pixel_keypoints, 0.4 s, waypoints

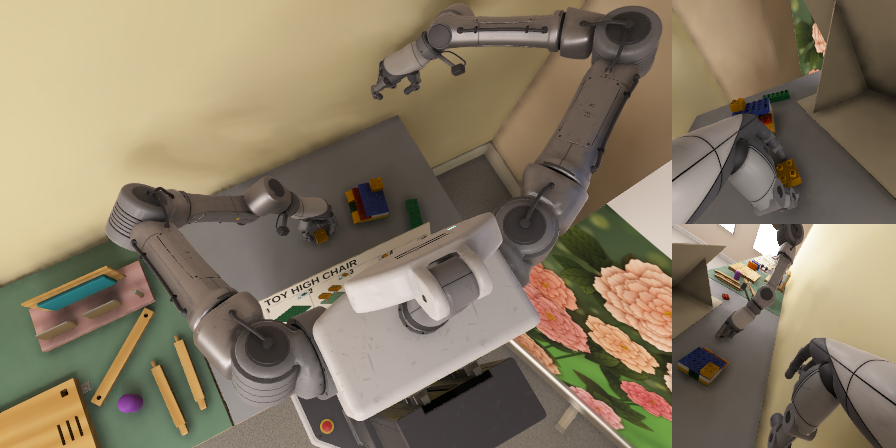R 143 -321 1261, -5 36 93, -98 19 -12, 35, tips 14 15 125, 16 86 127, 7 47 80, -11 43 71. L -40 28 1377, 10 61 79, -92 36 -16, 28, tips 14 -20 133, 17 -81 135, 7 -47 80, -11 -44 72. Base. Camera 1335, 4 -33 -94

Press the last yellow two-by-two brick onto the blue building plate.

R564260500566304500547309500t500500500i499500500m499500500r500500500 L479472501477518501491510500t500496501i499504500m499500499r500500500 B500500500
